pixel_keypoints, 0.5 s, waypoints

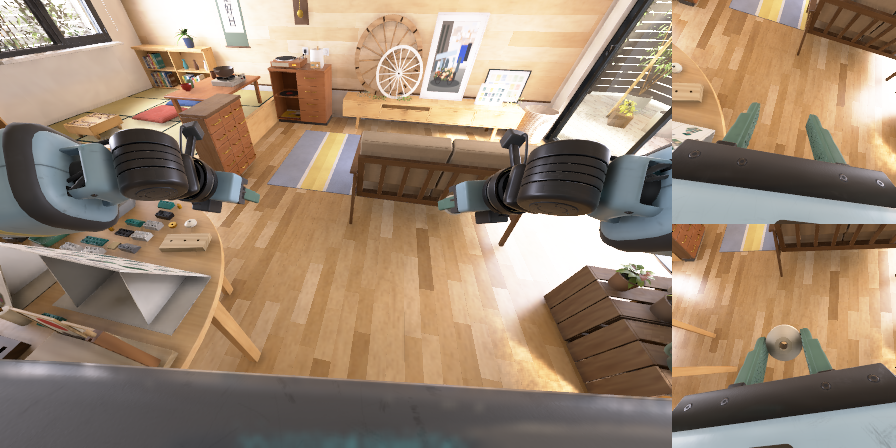R 250 -41 472, -6 5 100, 100 -7 7, 42. L -211 -61 492, 11 5 99, 98 13 -12, 60. Base. Head 3 45. Camera 669, 0 -70 -71

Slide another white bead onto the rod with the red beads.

R662454498605470499629468498 L365438499 B661473611 E500499
